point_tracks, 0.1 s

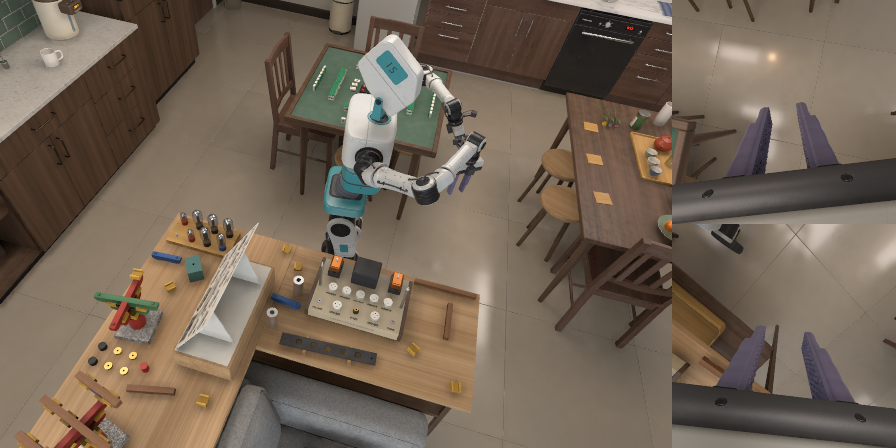R 500 -143 1894, -9 64 76, 94 -21 28, 46. L 610 -375 2226, 32 58 74, 7 77 -63, 32. Base. Camera 1605, 9 -64 -76
0: (463.4, 167.8, 1.802)
1: (447.7, 190.3, 1.885)
2: (461.4, 187.3, 1.904)
10: (456.2, 128.5, 2.136)
11: (460.5, 150.1, 2.209)
12: (458.0, 143.1, 2.242)
base: (0.000, 0.000, 0.000)

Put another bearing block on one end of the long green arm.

0: (463.3, 168.0, 1.802)
1: (447.6, 190.4, 1.884)
2: (461.3, 187.5, 1.903)
10: (456.2, 128.7, 2.135)
11: (460.5, 150.3, 2.208)
12: (457.9, 143.2, 2.241)
base: (0.058, -0.004, -0.120)
